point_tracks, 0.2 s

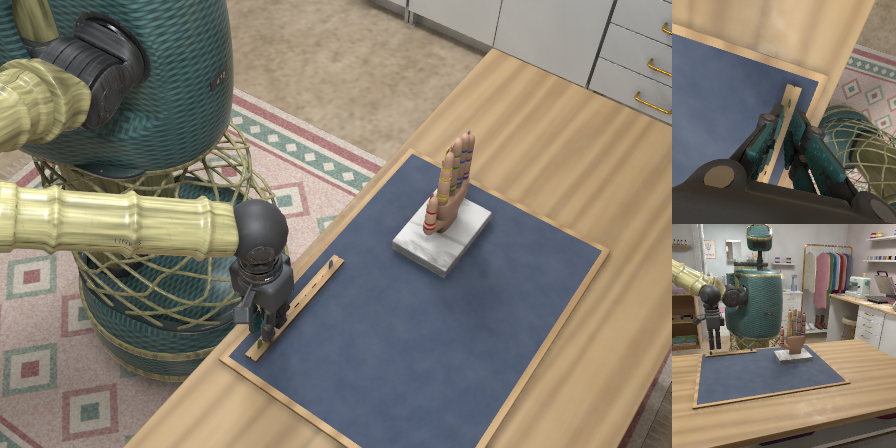R -107 152 1282, 0 61 79, -82 -46 35, 13. Camera 1168, 1 -62 -79
0: (261.1, 276.8, 1.187)
1: (274.9, 325.0, 1.276)
2: (258.4, 314.5, 1.288)

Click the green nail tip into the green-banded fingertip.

0: (260.7, 278.7, 1.189)
1: (274.7, 326.6, 1.278)
2: (258.1, 316.1, 1.290)
